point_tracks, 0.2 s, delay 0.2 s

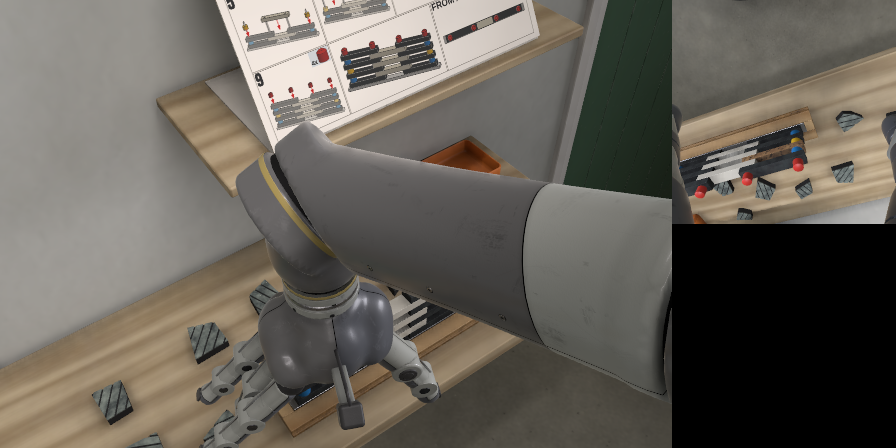R -1 175 662, 6 70 72, -98 16 -7, 152, tips 0 -93 176, 30 122 160, 0 90 178, -30 122 160. Base. Camera 847, -6 -70 -72
0: (325.9, 330.3, 0.576)
1: (419.9, 385.7, 0.668)
2: (247.0, 417.5, 0.655)
3: (0.000, -0.093, 0.176)
4: (0.030, 0.122, 0.160)
5: (0.000, 0.090, 0.178)
6: (-0.030, 0.122, 0.160)
base: (0.000, 0.000, 0.000)

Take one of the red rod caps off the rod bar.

0: (336.1, 338.3, 0.595)
1: (418.7, 404.6, 0.678)
2: (268.3, 408.0, 0.685)
3: (0.000, -0.078, 0.175)
4: (0.030, 0.125, 0.157)
5: (0.000, 0.075, 0.178)
6: (-0.030, 0.125, 0.157)
